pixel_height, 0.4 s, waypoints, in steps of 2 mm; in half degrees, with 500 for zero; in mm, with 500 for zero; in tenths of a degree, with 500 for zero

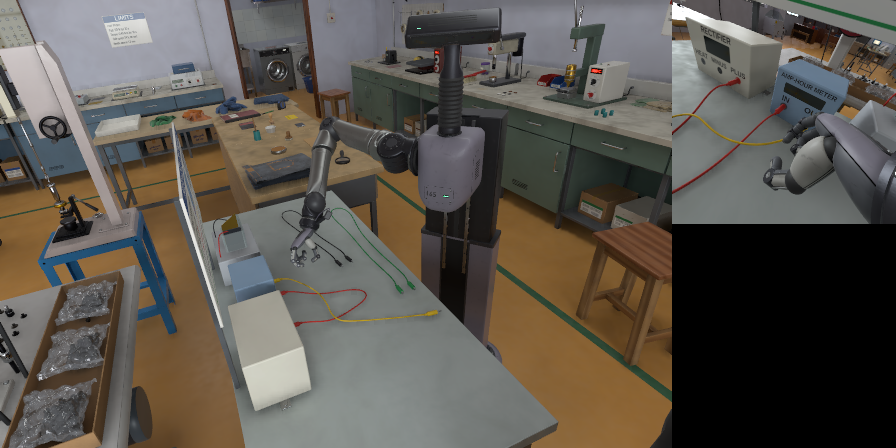R -155 715 1024, 28 84 -46, -88 4 -47, 14, tips 14 21 90, 14 58 92, 6 37 62, -8 34 56. Base. Camera 1606, -5 49 87, 100 10 0

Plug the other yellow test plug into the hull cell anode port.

R356290441498439499501t500500500i500500500m500500500r500499500 B500500500
